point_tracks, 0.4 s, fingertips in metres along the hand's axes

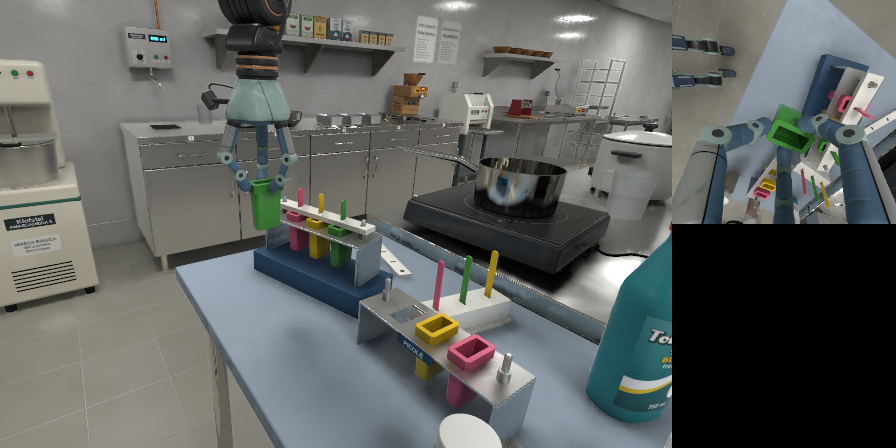R -118 -67 592, -4 93 36, 81 -18 55, 33, tips 0 -24 146, 23 13 146, -20 12 146. Base. Camera 380, 4 -93 -36
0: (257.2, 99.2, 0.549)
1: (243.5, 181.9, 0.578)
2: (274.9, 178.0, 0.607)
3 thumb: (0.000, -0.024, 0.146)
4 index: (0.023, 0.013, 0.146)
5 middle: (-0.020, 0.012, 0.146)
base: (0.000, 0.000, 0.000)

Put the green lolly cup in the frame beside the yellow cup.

0: (324.4, 100.0, 0.490)
1: (310.5, 191.6, 0.522)
2: (333.6, 188.0, 0.543)
3 thumb: (0.000, -0.018, 0.144)
4 index: (0.013, 0.008, 0.142)
5 middle: (-0.010, 0.008, 0.142)
